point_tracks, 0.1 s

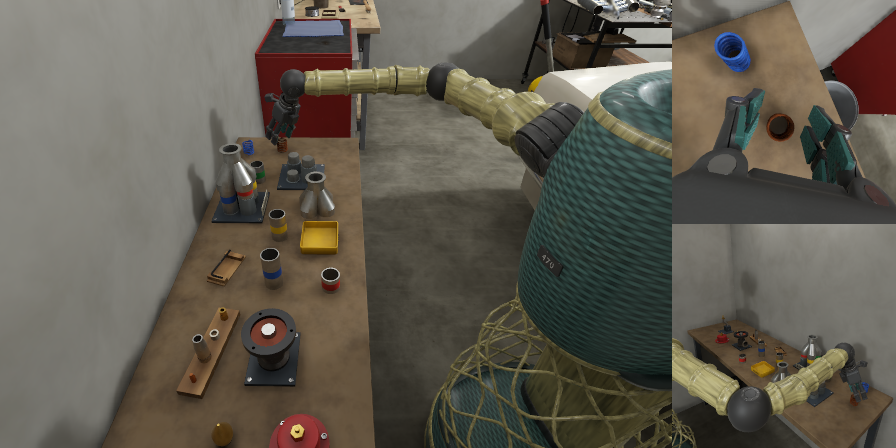R -209 -329 1431, -32 52 79, 65 -49 58, 60. Camera 735, 0 -76 -64
0: (285.2, 108.7, 1.336)
1: (269.9, 137.2, 1.408)
2: (285.9, 129.5, 1.454)

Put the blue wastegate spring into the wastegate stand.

0: (277.8, 104.6, 1.321)
1: (262.0, 133.6, 1.392)
2: (278.8, 125.3, 1.441)
